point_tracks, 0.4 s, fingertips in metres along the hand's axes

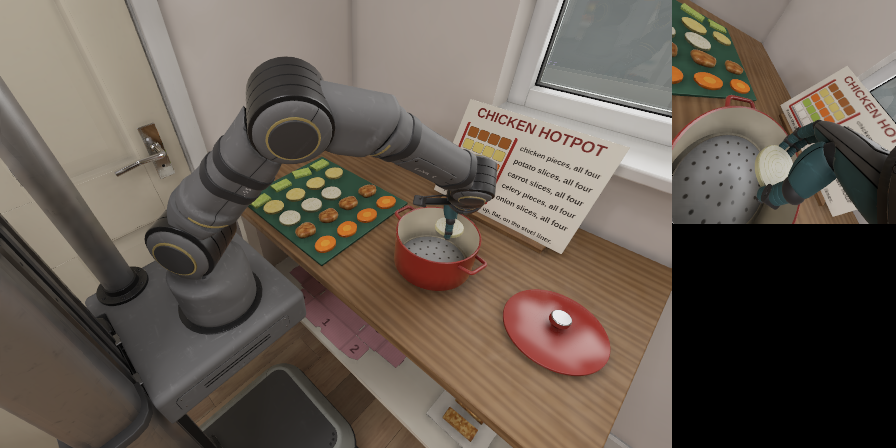R 242 1 733, 5 74 67, 31 -65 70, 53, tips 13 7 105, 18 72 106, 3 72 106. Base. Camera 625, -4 -74 -67
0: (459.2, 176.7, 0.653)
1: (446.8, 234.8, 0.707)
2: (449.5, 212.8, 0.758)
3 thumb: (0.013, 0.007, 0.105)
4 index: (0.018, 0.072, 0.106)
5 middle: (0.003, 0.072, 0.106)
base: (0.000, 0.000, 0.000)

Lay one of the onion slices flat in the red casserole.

0: (459.7, 183.4, 0.660)
1: (447.7, 238.0, 0.720)
2: (449.8, 220.4, 0.760)
3 thumb: (0.013, 0.013, 0.105)
4 index: (0.018, 0.069, 0.106)
5 middle: (0.003, 0.069, 0.105)
